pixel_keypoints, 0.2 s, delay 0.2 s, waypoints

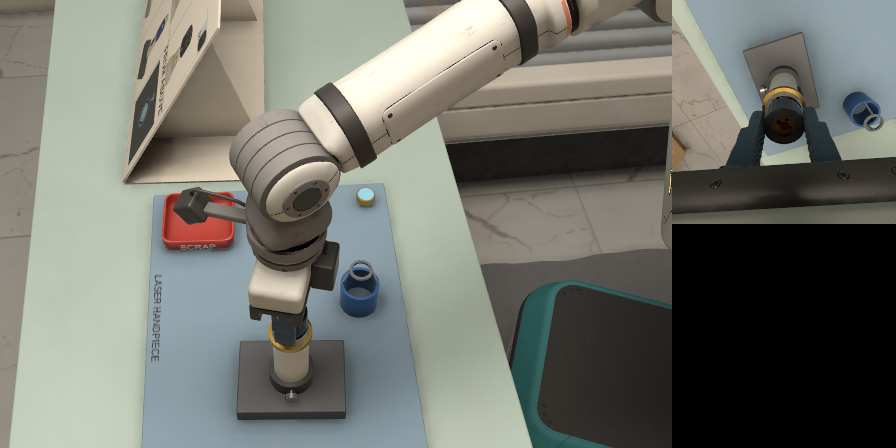R -46 90 837, -3 61 79, 17 -78 60, 35. Camera 880, 3 -61 -79

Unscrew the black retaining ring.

R450527500434666500471601499
